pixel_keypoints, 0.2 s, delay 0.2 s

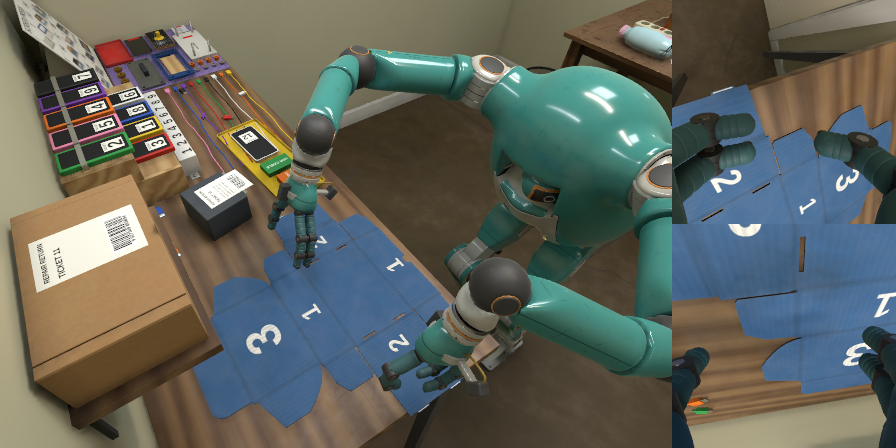R -102 36 858, -28 84 46, 54 53 -65, 120, tips 0 -69 146, 12 68 146, -12 68 146. L 112 250 643, -38 74 56, -87 -9 -48, 40, tips 0 30 130, 12 -28 131, -12 -28 131. Base. Camera 739, -2 -66 -75

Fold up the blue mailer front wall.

R464448500436496502467555497t500499499i500500500m500500500 L559670531509751507534736519t500499500i500500501m500500501 B500500500
